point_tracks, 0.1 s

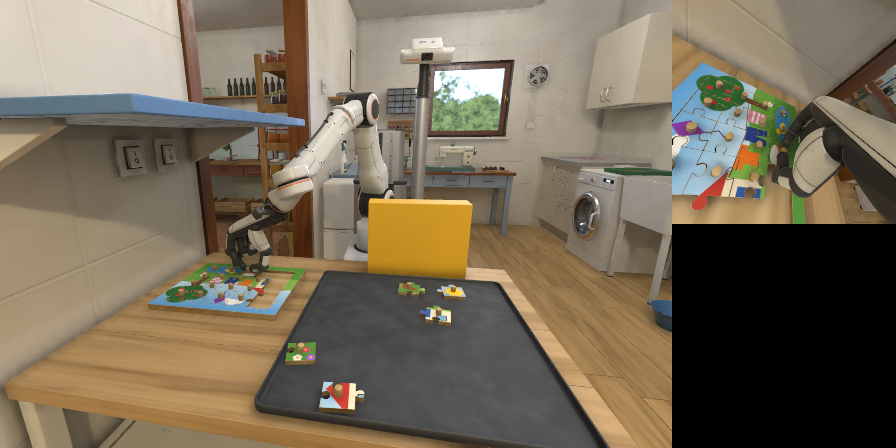R -240 129 910, -4 96 29, -88 -16 44, 5, tips 24 48 154, 26 83 156, 9 64 89, -15 61 80, -31 59 72. Base. Camera 377, -1 -97 -26
0: (245.9, 228.3, 0.875)
1: (251.1, 271.0, 0.904)
2: (244.2, 268.9, 0.915)
3: (0.024, 0.048, 0.154)
4: (0.026, 0.083, 0.156)
5: (0.009, 0.064, 0.089)
6: (-0.015, 0.061, 0.080)
7: (-0.031, 0.059, 0.072)
base: (0.000, 0.000, 0.000)

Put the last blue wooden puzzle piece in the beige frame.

0: (248.2, 221.2, 0.865)
1: (254.2, 264.8, 0.893)
2: (245.8, 262.5, 0.906)
3: (0.024, 0.044, 0.155)
4: (0.025, 0.089, 0.156)
5: (0.009, 0.061, 0.100)
6: (-0.014, 0.058, 0.086)
7: (-0.031, 0.057, 0.079)
